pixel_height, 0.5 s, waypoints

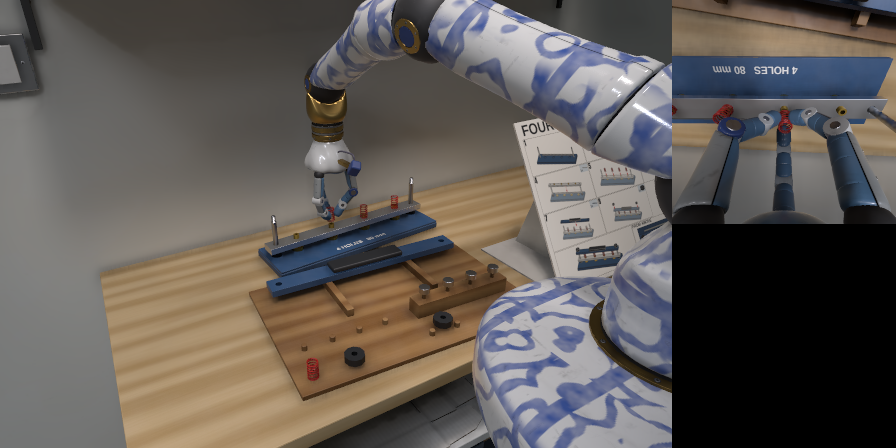R -25 408 885, 0 100 0, -100 0 -3, 11, tips 0 -12 146, 13 7 146, -11 6 147. Base. Camera 488, -2 44 90, 100 4 0

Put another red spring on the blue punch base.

R330216064501499500489t500510495i487493492m514493492 B500500500
